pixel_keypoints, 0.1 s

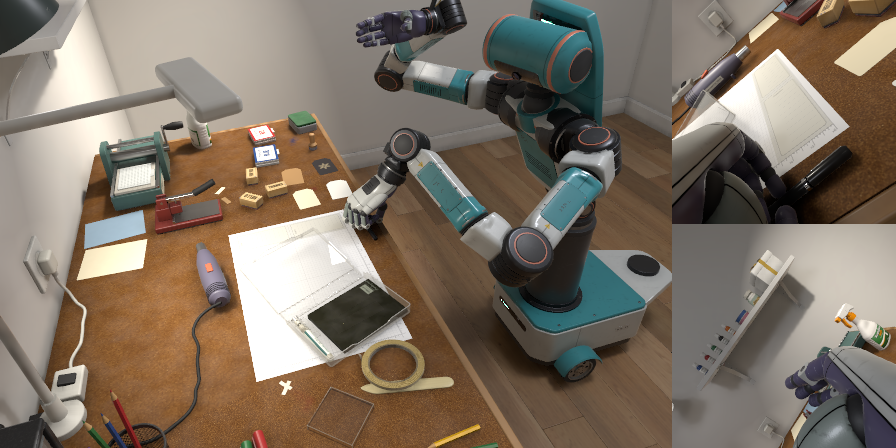R 108 -460 1211, -46 50 -74, -88 -15 45, 93, tips 15 -10 122, 21 103 119, 4 105 123, -13 105 119, -28 101 98. L 67 8 1197, 7 81 59, 94 -25 23, 0, tips 17 -35 104, 19 -59 104, 6 -37 87, -9 -31 78, -18 -32 70. Camera 710, -8 -81 -59

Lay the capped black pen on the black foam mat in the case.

R563191499567205498523207498 L527440499534503500523507499t500497500i500504499m499500500r500500500l501500501
